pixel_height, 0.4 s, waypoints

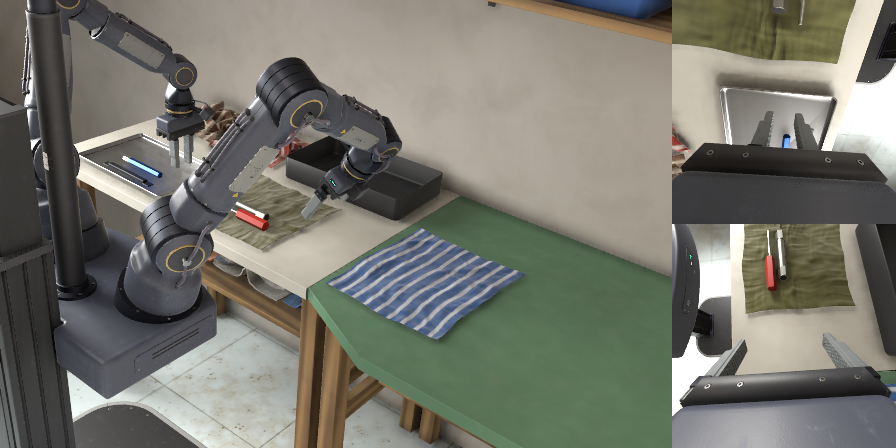R 32 799 1524, -42 84 35, 64 0 77, 110. L -319 847 1797, 0 100 0, -63 0 -77, 29. Base. Camera 919, 3 49 87, 100 -7 0

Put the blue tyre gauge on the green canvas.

R325202120500500500500 L145153053500500500500 B500500500
